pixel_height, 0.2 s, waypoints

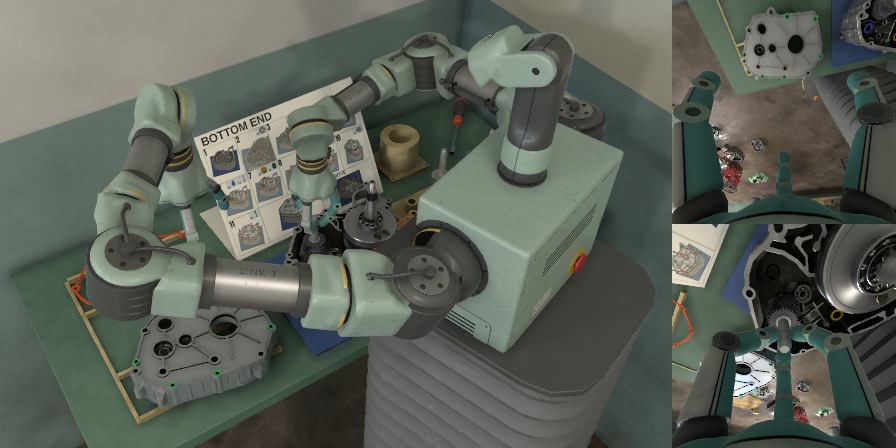R -41 1103 1123, 1 100 -2, 70 -2 -72, 16, tips 0 -15 144, 13 8 146, -15 8 146. L -242 894 891, 0 100 0, 65 0 76, 142, tips 0 82 147, 71 -41 147, -71 -41 147. Base. Camera 1295, 0 70 71, 100 0 0

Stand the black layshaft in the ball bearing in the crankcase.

R313220195500500500501t500500500i501501500m500500500 B500500500
